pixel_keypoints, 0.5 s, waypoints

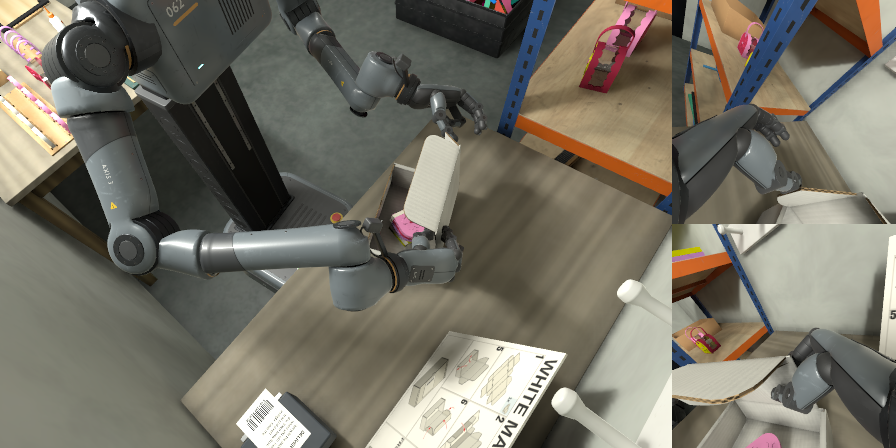R 200 19 774, 39 -46 80, 92 27 -28, 3, tips 16 26 123, 23 44 123, 6 46 124, -14 43 56. L 269 -192 876, 45 88 -17, -87 39 -30, 52, tips 16 -11 124, 27 -80 125, 6 -80 124, -13 -40 66. Base. Camera 869, -15 -47 -87

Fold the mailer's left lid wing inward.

R593571513603515510611519513t502531489i499486493m500487492r500500500 L594299492600383497634366485t501501499i500499500m500500500r500500499 B500500500
